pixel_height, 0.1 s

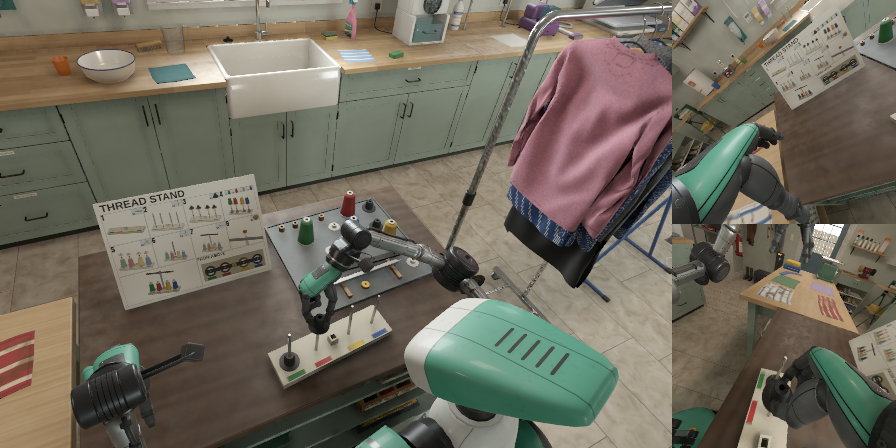R 28 814 538, 11 93 -35, -94 -2 -34, 13, tips 15 27 124, 15 64 125, 7 45 63, -10 42 56, -22 42 51. L -271 681 299, 0 100 0, 57 0 -82, 96, tips 15 12 123, 21 -106 124, 4 -106 125, -13 -107 122, -28 -104 102. Base. Camera 975, 6 68 73, 100 -8 0

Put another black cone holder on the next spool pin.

R317320151500500500487t500510498i502490497r500500500l500500500 B500500500
